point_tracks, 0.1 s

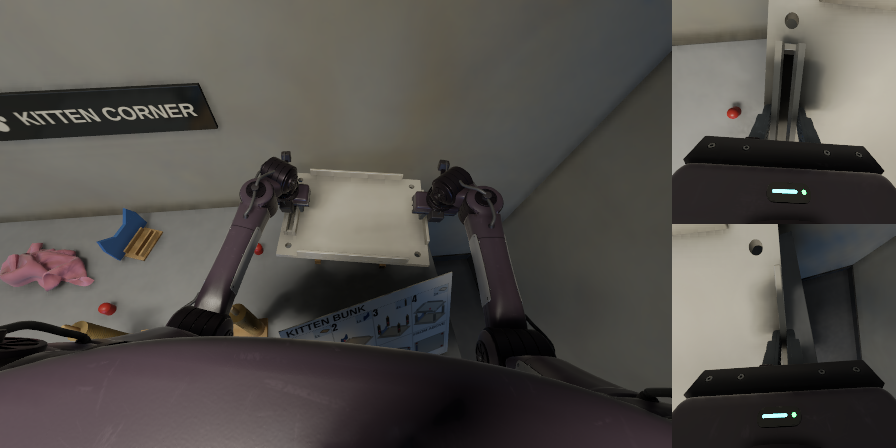R 260 -25 802, 2 28 96, 100 7 -4, 8. L -125 -50 818, 2 29 96, 100 7 -4, 34. Base. Camera 879, 0 -52 -85
0: (437.5, 199.5, 0.687)
1: (418.8, 214.1, 0.803)
2: (428.3, 214.7, 0.802)
10: (285.7, 190.0, 0.703)
11: (302.3, 206.8, 0.817)
12: (284.5, 205.6, 0.819)
base: (0.000, 0.000, 0.000)

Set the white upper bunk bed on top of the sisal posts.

0: (440.6, 194.6, 0.665)
1: (422.3, 210.4, 0.781)
2: (429.4, 210.9, 0.780)
10: (283.6, 184.4, 0.680)
11: (295.4, 202.0, 0.795)
12: (288.6, 201.6, 0.796)
